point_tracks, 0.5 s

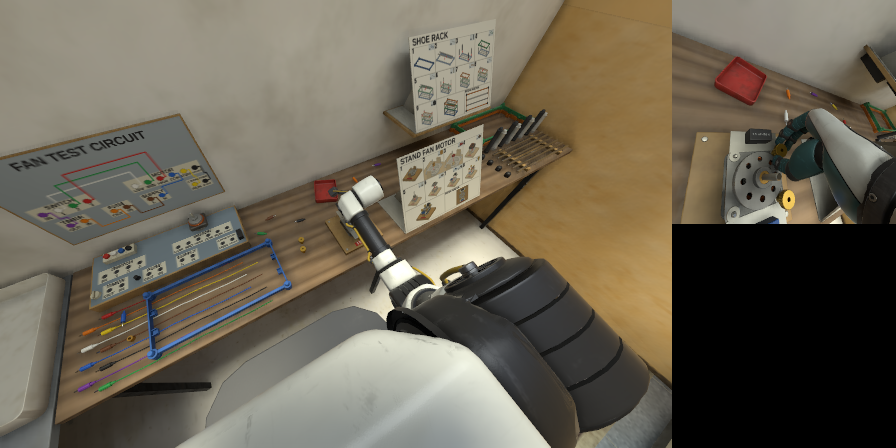R 83 -64 853, 1 58 81, 5 -81 58, 14, tips 16 33 124, 24 62 125, 6 61 125, -9 40 64, -21 39 57. Base. Head -29 55. Camera 1553, 0 -57 -82
0: (359.5, 183.3, 0.755)
1: (356.9, 209.6, 0.843)
2: (356.9, 202.8, 0.863)
3: (0.016, 0.033, 0.124)
4: (0.024, 0.062, 0.125)
5: (0.006, 0.061, 0.125)
6: (-0.009, 0.040, 0.064)
7: (-0.021, 0.039, 0.057)
base: (0.000, 0.000, 0.000)
head: (-0.507, 0.958)

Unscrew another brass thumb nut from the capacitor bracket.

0: (359.8, 183.4, 0.754)
1: (357.8, 208.0, 0.847)
2: (355.8, 204.2, 0.858)
3: (0.015, 0.038, 0.122)
4: (0.023, 0.058, 0.124)
5: (0.006, 0.059, 0.124)
6: (-0.010, 0.040, 0.059)
7: (-0.021, 0.040, 0.053)
